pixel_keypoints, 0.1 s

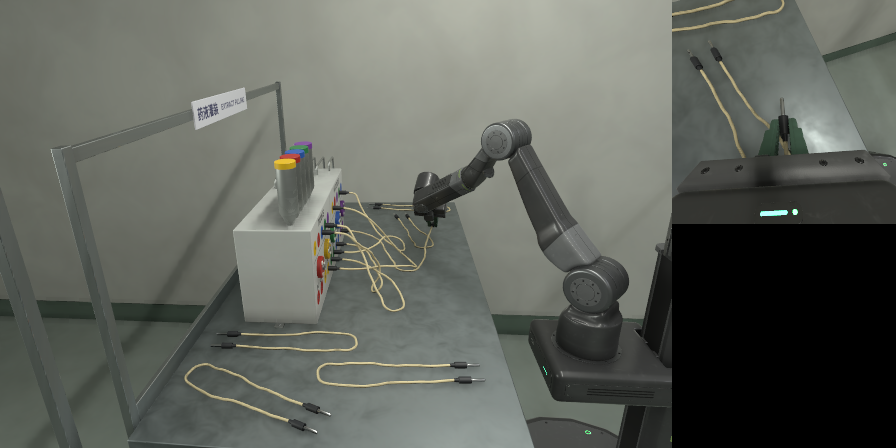R 362 -3 1736, 25 57 79, 93 9 -36, 13. Base. Camera 686, -5 -93 -36

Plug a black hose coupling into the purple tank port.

R592455478590485478595485482 B500500500
